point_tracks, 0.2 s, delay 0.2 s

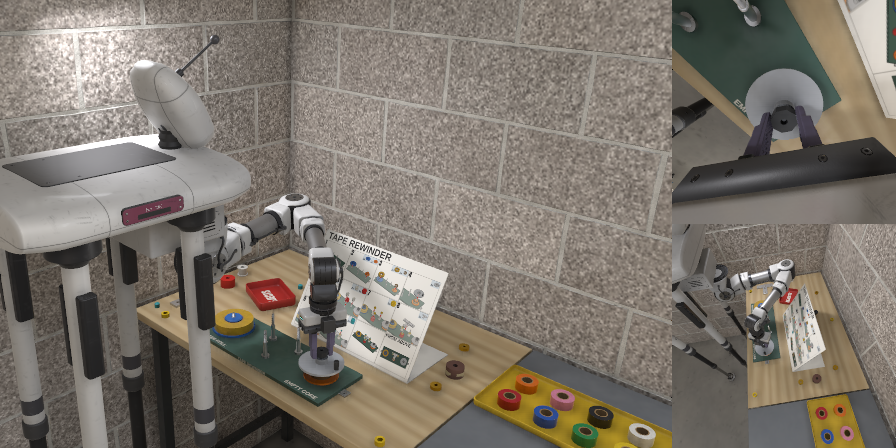R -36 320 1680, -3 93 36, 92 -12 38, 33. Base. Camera 996, 3 -93 -36
0: (321.8, 308.2, 1.636)
1: (310.9, 352.4, 1.670)
2: (330.2, 348.5, 1.690)
base: (0.000, 0.000, 0.000)

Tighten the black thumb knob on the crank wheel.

0: (321.8, 308.1, 1.636)
1: (308.1, 353.0, 1.667)
2: (332.9, 347.9, 1.693)
